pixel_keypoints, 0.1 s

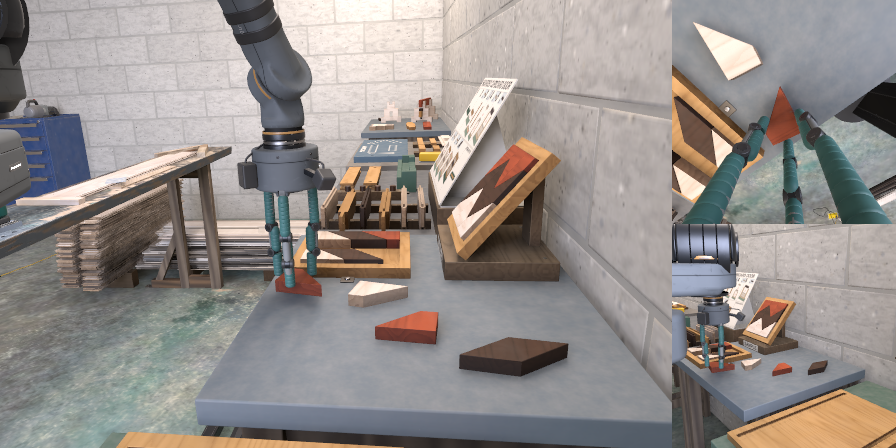R -68 74 807, 4 96 28, -9 28 -96, 47. Base. Camera 338, -4 -96 -28

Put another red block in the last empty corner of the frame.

R455438497465538494455558500
